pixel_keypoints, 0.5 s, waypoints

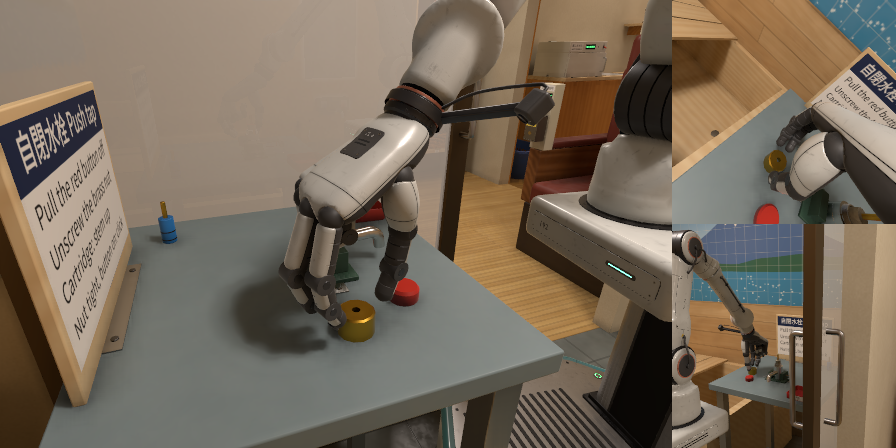R 25 79 439, 1 91 41, -86 22 -46, 49, tips 21 31 176, 34 102 178, 9 102 177, -14 60 85, -31 57 78. Base. Camera 297, -1 -92 -40

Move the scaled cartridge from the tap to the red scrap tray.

R517296426545467440486488430t501500500i500500500m500501501r500498508l502499506 B500500500
